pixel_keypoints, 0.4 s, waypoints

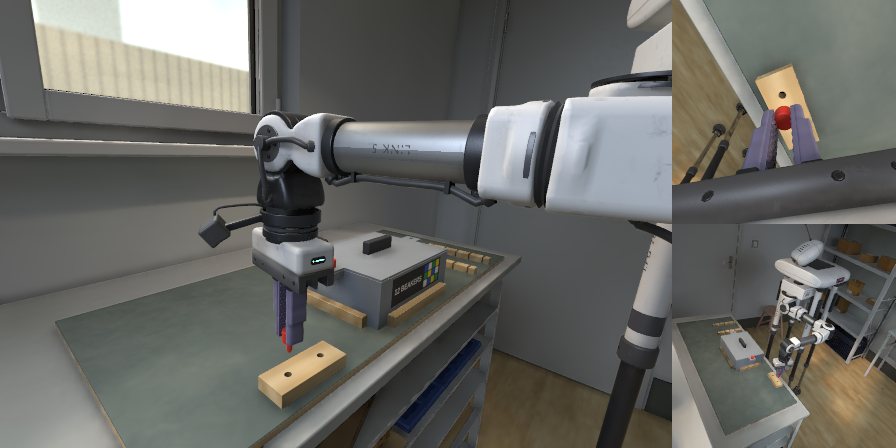R -58 131 413, -4 97 22, -62 -20 76, 15. Base. Camera 315, 4 -97 -22

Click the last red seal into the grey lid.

R490444637492573646484567615 B500499500
